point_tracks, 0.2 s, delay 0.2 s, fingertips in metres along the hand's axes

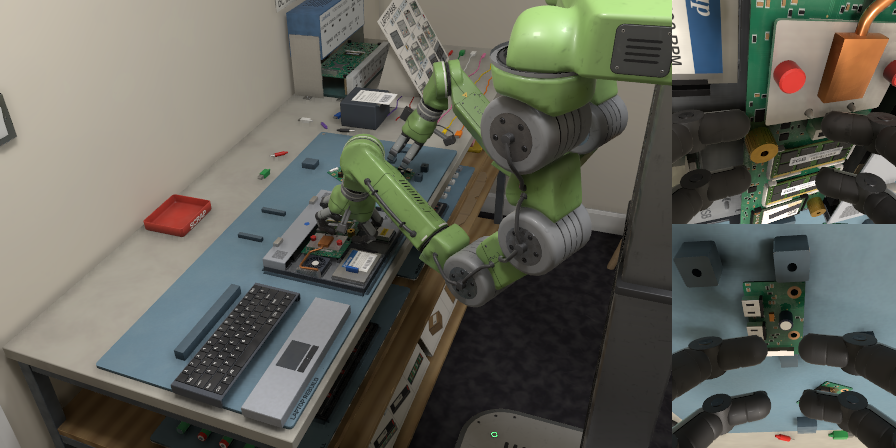R 160 -160 1704, -35 65 67, -43 52 -74, 16, tips 18 -16 131, 18 16 131, -18 16 131, -18 -16 130. L 21 16 1492, -11 55 83, -94 -34 9, 37, tips 18 27 131, 18 -26 130, -18 -27 131, -18 27 130. Base. Camera 1726, -6 -83 -55
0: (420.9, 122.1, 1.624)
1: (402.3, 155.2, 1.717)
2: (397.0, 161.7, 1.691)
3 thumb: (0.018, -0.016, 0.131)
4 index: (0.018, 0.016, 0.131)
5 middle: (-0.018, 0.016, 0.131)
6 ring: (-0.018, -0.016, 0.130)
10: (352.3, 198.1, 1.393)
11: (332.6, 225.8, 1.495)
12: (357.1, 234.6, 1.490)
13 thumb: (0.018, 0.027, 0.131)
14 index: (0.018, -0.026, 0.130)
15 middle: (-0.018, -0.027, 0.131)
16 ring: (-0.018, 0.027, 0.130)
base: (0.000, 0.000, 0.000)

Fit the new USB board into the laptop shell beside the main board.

0: (419.3, 123.6, 1.627)
1: (401.0, 156.4, 1.721)
2: (395.6, 163.0, 1.694)
3 thumb: (0.018, -0.016, 0.130)
5 middle: (-0.018, 0.016, 0.130)
6 ring: (-0.018, -0.016, 0.131)
10: (351.5, 197.5, 1.393)
11: (335.0, 226.4, 1.494)
12: (353.1, 232.9, 1.490)
13 thumb: (0.018, 0.027, 0.132)
14 index: (0.018, -0.022, 0.129)
